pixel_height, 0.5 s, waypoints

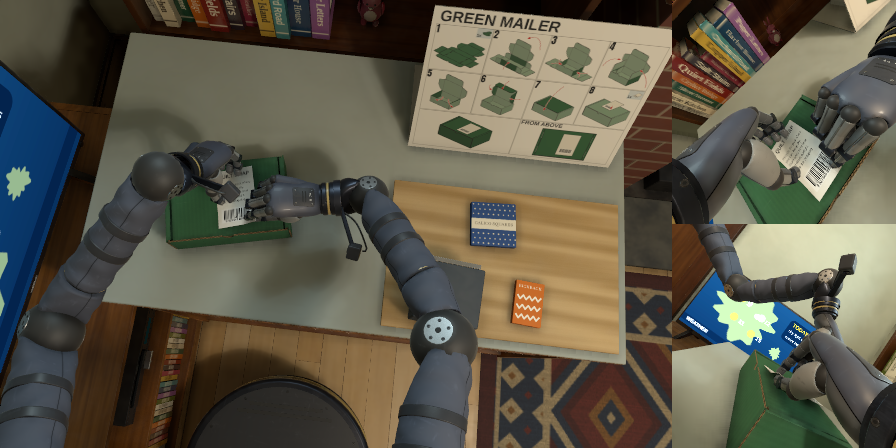R -158 960 250, -77 64 -4, -64 -77 -3, 0, tips 15 39 124, 16 53 125, 6 44 73, -10 40 65, -21 39 58. L -204 942 307, 5 98 -19, -32 -17 -93, 49, tips 15 -15 124, 21 -79 125, 4 -80 125, -12 -80 122, -27 -82 109. Base. Camera 1214, 0 97 24, 100 0 0

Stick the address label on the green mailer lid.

R251216253500500500501t500500500i500500500m500500500r500500500l500500501 L230187248501500500500t500500500i500500500m500500500r500500500l499500500 B500500500
